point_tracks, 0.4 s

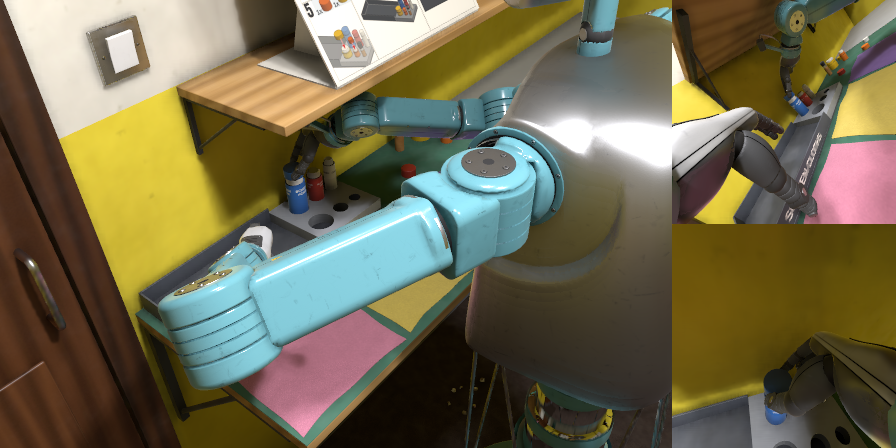R -85 -117 1306, -51 75 43, -16 -57 80, 21, tips 15 21 124, 15 70 125, 6 45 63. L -117 79 1079, 5 52 85, 12 84 -52, 96, tips 15 12 123, 21 -106 124, 4 -106 125. Base. Camera 813, -9 -80 -60
0: (322.6, 119.0, 1.255)
1: (294.8, 171.7, 1.289)
2: (292.5, 161.6, 1.323)
3: (0.015, 0.021, 0.124)
4: (0.015, 0.070, 0.125)
5: (0.006, 0.045, 0.063)
10: (255.3, 233.7, 0.977)
11: (268.4, 300.1, 1.049)
12: (264.0, 240.0, 1.109)
13: (0.015, 0.012, 0.123)
14: (0.021, -0.106, 0.124)
15: (0.004, -0.106, 0.125)
base: (0.000, 0.000, 0.000)

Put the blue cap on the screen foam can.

0: (321.2, 118.7, 1.263)
1: (292.9, 169.9, 1.297)
2: (291.6, 164.4, 1.319)
3: (0.017, 0.047, 0.117)
4: (0.019, 0.045, 0.117)
